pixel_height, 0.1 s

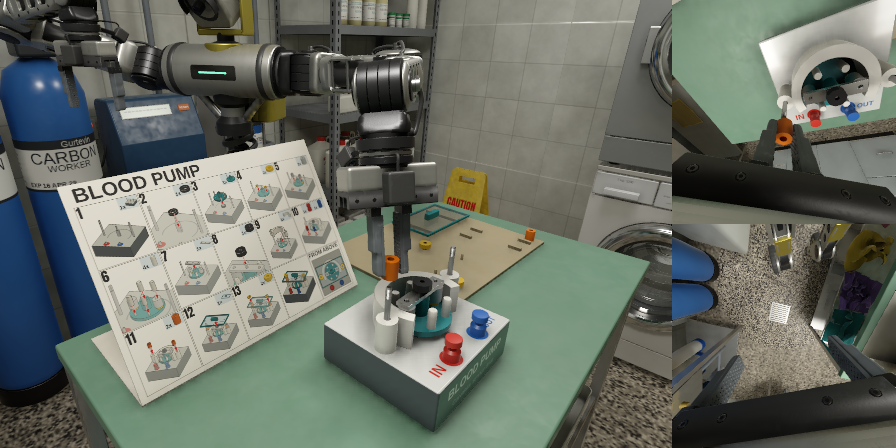R -505 126 918, 0 100 0, 96 0 -29, 110. L 69 250 453, 7 96 -26, 96 1 28, 19. Base. Camera 440, 0 40 92, 100 -1 0

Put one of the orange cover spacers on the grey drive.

R096102314 L389269185499500500481
